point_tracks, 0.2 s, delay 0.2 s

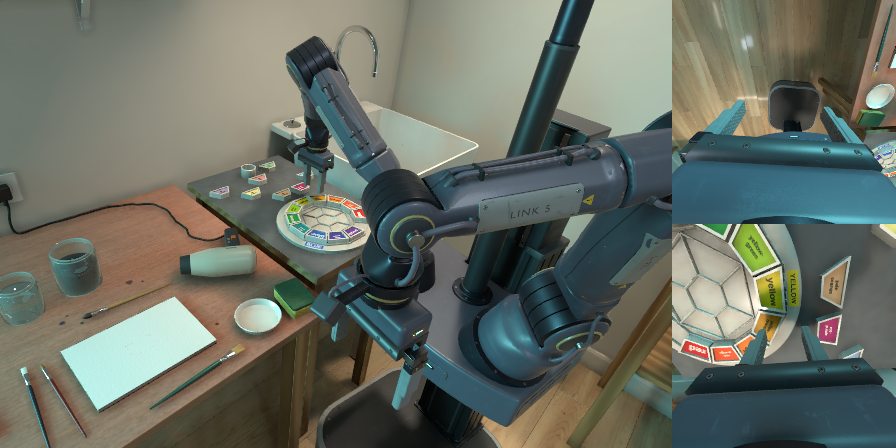R -69 -121 1365, -9 84 54, -72 -43 54, 50. L 41 174 550, -10 83 55, -60 -49 63, 110. Base. Camera 720, 10 -83 -55
0: (315.3, 148.6, 1.300)
1: (320.7, 188.6, 1.346)
2: (305.3, 180.1, 1.384)
10: (383.1, 290.1, 0.484)
11: (336.7, 327.7, 0.591)
12: (403.7, 399.6, 0.509)
base: (0.000, 0.000, 0.000)

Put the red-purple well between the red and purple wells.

0: (303.2, 145.5, 1.361)
1: (308.4, 183.7, 1.408)
2: (293.9, 175.5, 1.446)
10: (383.0, 289.5, 0.484)
11: (336.5, 327.3, 0.591)
12: (403.5, 399.1, 0.509)
